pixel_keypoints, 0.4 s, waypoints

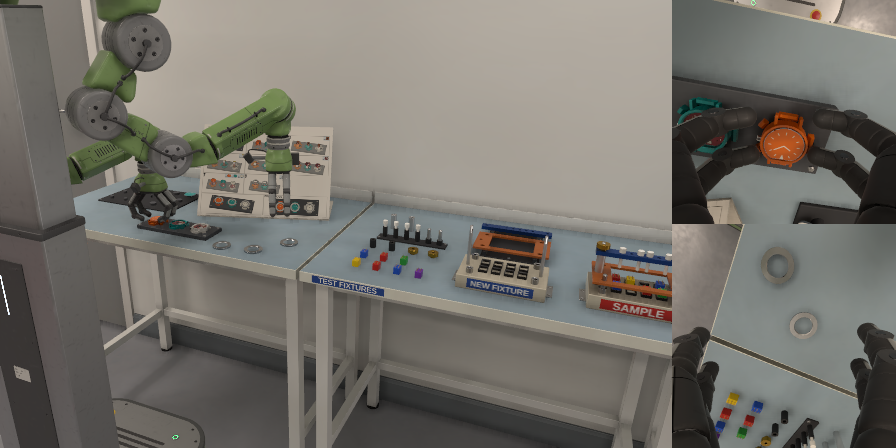R -150 -58 1489, -1 93 36, -9 -36 93, 126, tips 18 -74 147, 18 74 147, -18 74 147, -18 -74 147. L -541 -11 1663, 1 94 33, -97 -7 22, 44, tips 18 30 131, 18 -30 131, -18 -29 130, -18 29 130. Base. Camera 612, 1 -93 -36

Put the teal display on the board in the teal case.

R442401500443480500443454500 L311421497308479497324481497t500500500i500500500m500500500r500501500 B500500500
